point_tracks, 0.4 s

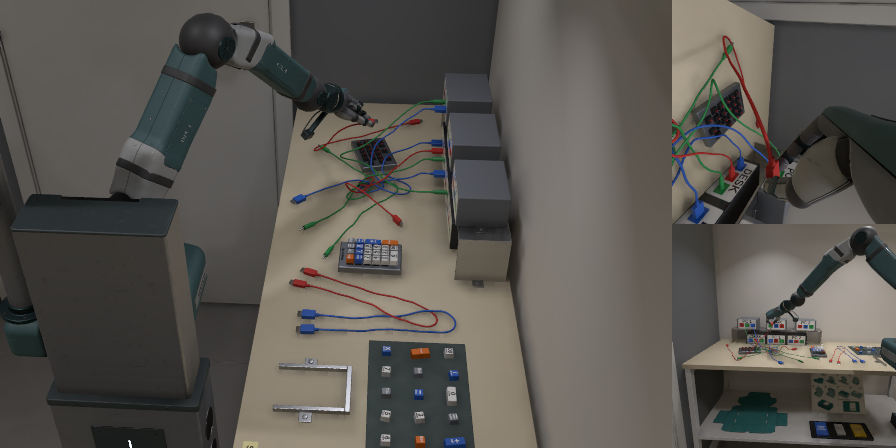R 73 -246 1975, 77 43 48, -16 -59 79, 4, tips 15 34 125, 16 59 125, 6 45 63. Base. Camera 1184, 0 -80 -60
0: (326.7, 93.4, 1.918)
1: (367.1, 121.3, 1.965)
2: (365.2, 116.3, 1.984)
3: (0.015, 0.034, 0.125)
4: (0.016, 0.059, 0.125)
5: (0.006, 0.045, 0.063)
base: (0.000, 0.000, 0.000)

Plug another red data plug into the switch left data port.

0: (326.8, 93.4, 1.920)
1: (367.0, 120.9, 1.969)
2: (365.4, 116.7, 1.984)
3: (0.017, 0.046, 0.121)
4: (0.018, 0.048, 0.121)
base: (-0.013, 0.000, 0.001)
